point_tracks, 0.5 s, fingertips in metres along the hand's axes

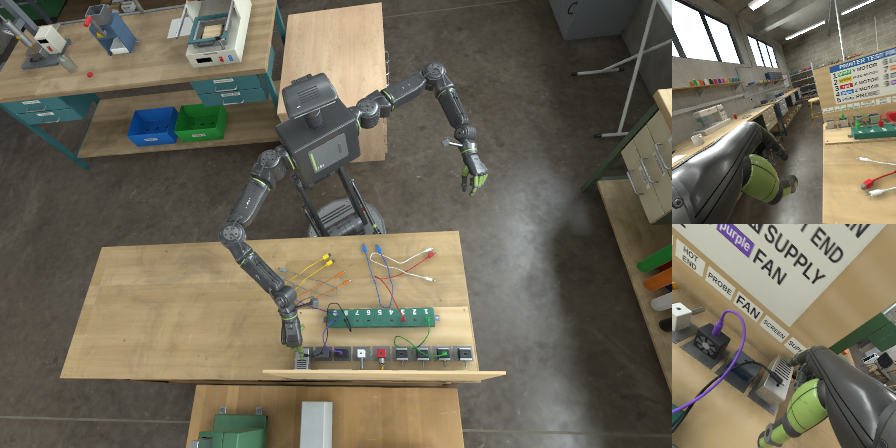R -130 451 1369, 16 56 81, 4 82 -57, 70, tips 15 -12 123, 15 104 124, 6 44 75, -10 40 66, -21 40 60. L 514 -130 1400, -6 88 46, -36 -45 82, 13, tips 15 -27 124, 15 -67 126, 6 -43 74, -10 -40 66, -22 -39 59. Base. Camera 1492, -15 -43 -89
0: (292.9, 331.6, 1.272)
1: (301.1, 329.7, 1.395)
2: (300.8, 353.7, 1.344)
3 thumb: (0.015, -0.012, 0.123)
4 index: (0.015, 0.104, 0.124)
5 middle: (0.006, 0.044, 0.075)
6 ring: (-0.010, 0.040, 0.066)
7 little: (-0.021, 0.040, 0.060)
10: (474.5, 159.9, 1.344)
11: (464.4, 188.0, 1.413)
12: (469.9, 191.2, 1.387)
13 thumb: (0.015, -0.027, 0.124)
14 index: (0.015, -0.067, 0.126)
15 middle: (0.006, -0.043, 0.074)
16 ring: (-0.010, -0.040, 0.066)
17 little: (-0.022, -0.039, 0.059)
base: (0.000, 0.000, 0.000)

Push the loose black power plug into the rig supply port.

0: (291.2, 346.1, 1.239)
1: (300.5, 343.6, 1.356)
2: (298.5, 357.1, 1.336)
3 thumb: (0.015, 0.019, 0.124)
4 index: (0.015, 0.079, 0.126)
5 middle: (0.006, 0.043, 0.075)
7 little: (-0.021, 0.040, 0.059)
10: (474.8, 160.0, 1.345)
11: (464.6, 188.2, 1.413)
12: (470.1, 191.4, 1.387)
13 thumb: (0.016, -0.027, 0.124)
14 index: (0.015, -0.066, 0.126)
16 ring: (-0.010, -0.041, 0.065)
17 little: (-0.021, -0.039, 0.059)
